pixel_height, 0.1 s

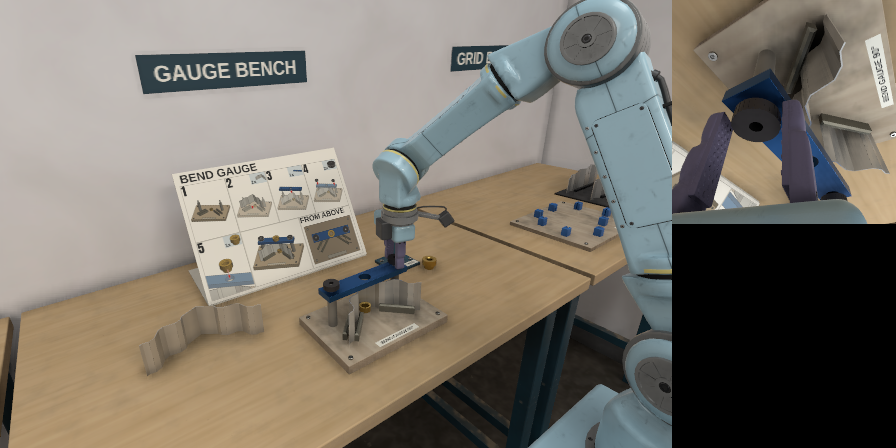R 111 379 703, 0 100 0, 31 0 -95, 38. Camera 492, -1 39 92, 100 3 0

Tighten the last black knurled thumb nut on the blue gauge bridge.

R401259113500447500500
